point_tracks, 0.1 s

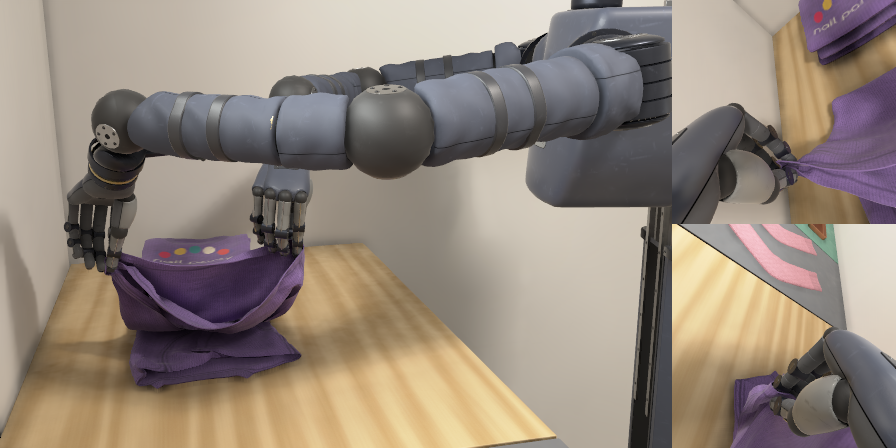R -60 32 1077, -5 97 22, -3 22 -98, 0, tips 14 40 123, 21 48 125, 4 48 125, -13 47 122, -28 49 109. L -296 49 1022, -11 97 20, 45 23 -86, 0, tips 15 -44 124, 20 -59 126, 3 -46 125, -12 -47 122, -28 -49 109. Base. Camera 1226, -2 -97 -23
0: (295.1, 160.7, 1.050)
1: (292.5, 244.6, 1.086)
2: (291.2, 248.2, 1.067)
3: (0.014, 0.040, 0.123)
4: (0.021, 0.048, 0.125)
5: (0.004, 0.048, 0.125)
6: (-0.013, 0.047, 0.122)
7: (-0.028, 0.049, 0.109)
10: (115.3, 169.9, 0.997)
11: (112.0, 261.9, 1.013)
12: (109.0, 257.8, 1.030)
13: (0.015, -0.044, 0.124)
14: (0.020, -0.059, 0.126)
15: (0.003, -0.046, 0.125)
16: (-0.012, -0.047, 0.122)
17: (-0.028, -0.049, 0.109)
base: (0.000, 0.000, 0.000)

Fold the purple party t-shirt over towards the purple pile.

0: (292.3, 146.6, 1.064)
1: (289.9, 229.9, 1.100)
2: (288.3, 233.3, 1.080)
3: (0.019, 0.069, 0.108)
4: (0.019, 0.031, 0.116)
5: (0.004, 0.041, 0.120)
7: (-0.028, 0.050, 0.109)
10: (116.2, 155.1, 1.011)
11: (112.3, 246.0, 1.026)
12: (109.2, 242.1, 1.044)
13: (0.020, -0.075, 0.108)
14: (0.020, -0.040, 0.118)
15: (0.005, -0.038, 0.121)
17: (-0.028, -0.050, 0.109)
